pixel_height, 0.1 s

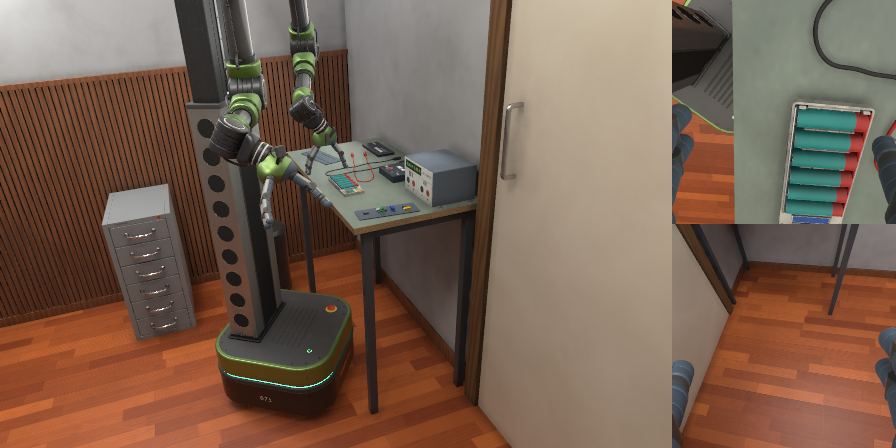R -112 430 973, 41 65 -64, -84 0 -54, 126, tips 0 -75 146, 12 74 147, -12 74 147. L -72 588 1716, 0 100 0, 95 0 32, 126, tips 0 75 146, 12 -73 147, -12 -73 147. Base. Camera 648, -3 43 90, 100 6 0

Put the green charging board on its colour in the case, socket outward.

R297210218500500500500 L327167061497490499500t500496500i500504500m500504500 B500500500
